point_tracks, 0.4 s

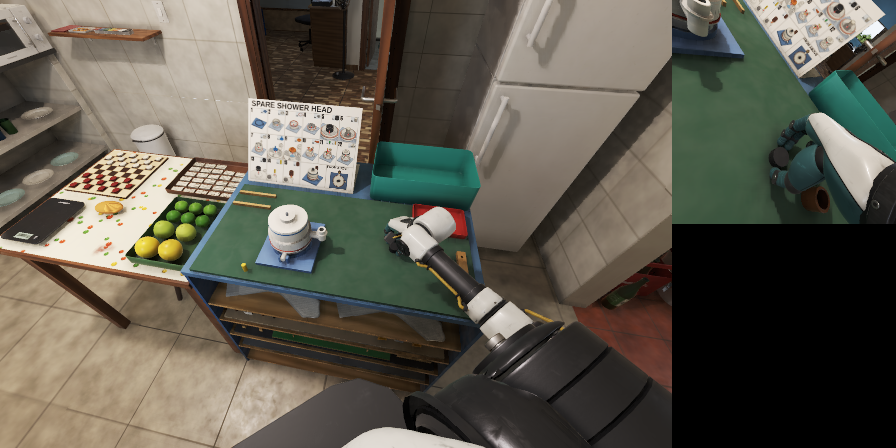R 179 67 851, 0 68 74, -33 -70 64, 36, tips 15 21 124, 23 72 125, 6 72 126, -10 40 66, -22 39 60. Base. Camera 701, 0 -68 -73
0: (400.7, 217.8, 0.762)
1: (398.1, 252.0, 0.833)
2: (389.6, 238.3, 0.869)
3: (0.015, 0.021, 0.124)
4: (0.023, 0.072, 0.125)
5: (0.006, 0.072, 0.126)
6: (-0.010, 0.040, 0.066)
7: (-0.022, 0.039, 0.060)
base: (0.000, 0.000, 0.000)

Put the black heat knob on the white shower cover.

0: (400.7, 217.9, 0.762)
1: (396.1, 248.7, 0.841)
2: (391.5, 241.3, 0.860)
3: (0.015, 0.029, 0.125)
4: (0.023, 0.063, 0.126)
5: (0.006, 0.062, 0.126)
7: (-0.021, 0.039, 0.060)
